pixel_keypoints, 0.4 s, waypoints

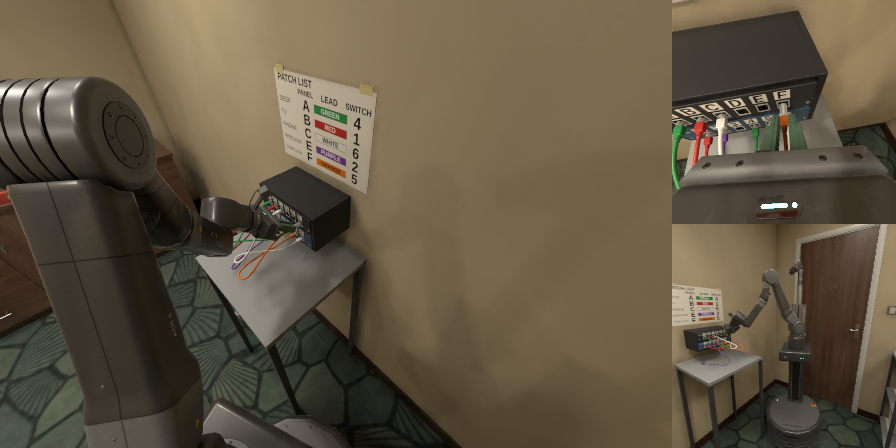R -140 8 768, 60 14 79, 64 52 -57, 12. Base. Head -67 42. Camera 718, 0 -74 -67

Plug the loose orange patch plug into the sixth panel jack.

R421494508452499504456506511 B500500499
